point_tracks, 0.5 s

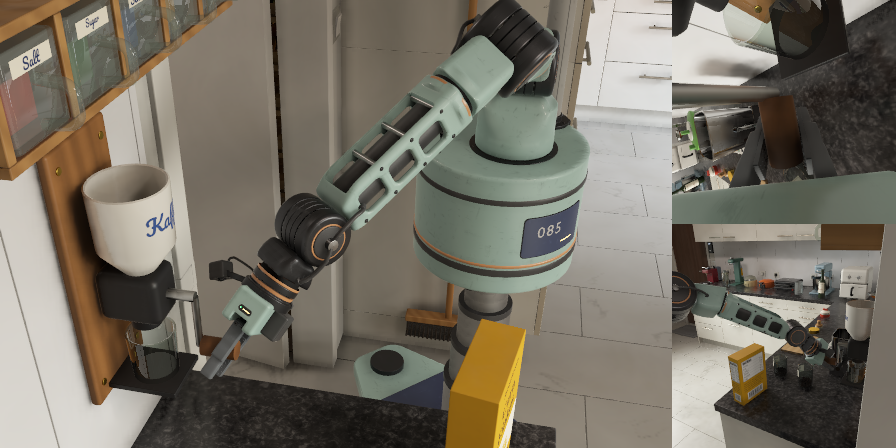R -162 196 998, -57 82 4, 20 10 97, 26. Camera 1786, -1 -86 -52
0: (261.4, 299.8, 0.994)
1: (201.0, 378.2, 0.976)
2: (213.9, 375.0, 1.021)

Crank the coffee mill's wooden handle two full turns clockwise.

0: (241.6, 310.0, 0.919)
1: (176.0, 394.3, 0.902)
2: (187.6, 392.2, 0.936)
